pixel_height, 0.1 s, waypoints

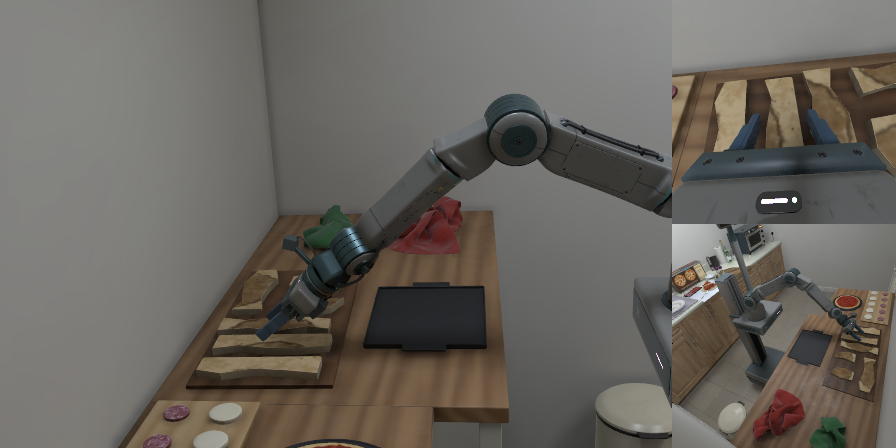R -172 651 1428, -75 65 12, 16 0 99, 67. Base. Camera 707, -2 31 95, 100 7 0

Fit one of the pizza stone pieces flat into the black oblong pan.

R266332040500501499500 B500500500
